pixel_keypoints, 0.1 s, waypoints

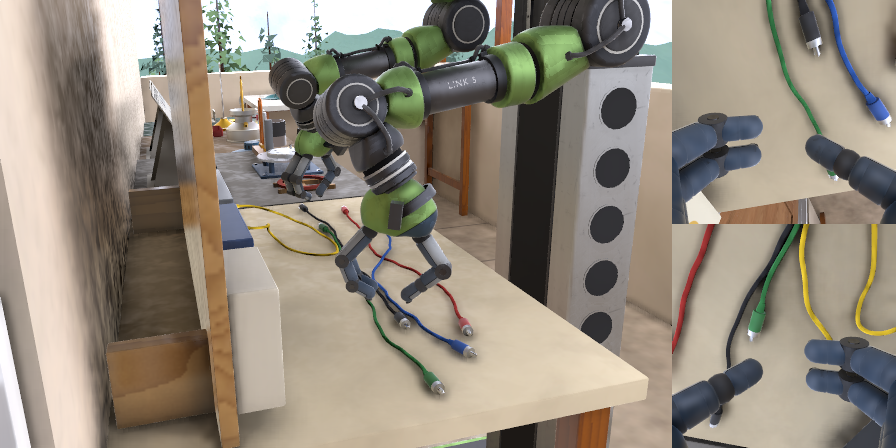R -49 -52 1256, -8 96 28, -66 16 -73, 29, tips 0 -24 130, 12 22 131, -12 22 130. L 65 93 784, -9 95 29, 98 14 -16, 30, tips 0 24 130, 12 -23 131, -12 -23 131. Base. Camera 395, -3 -95 -30

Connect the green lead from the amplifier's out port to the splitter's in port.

R492386504495472502476474514t500501500i500499500m500499500 L593522417610673419568677398t500500500i500500500m500500500 B500500500
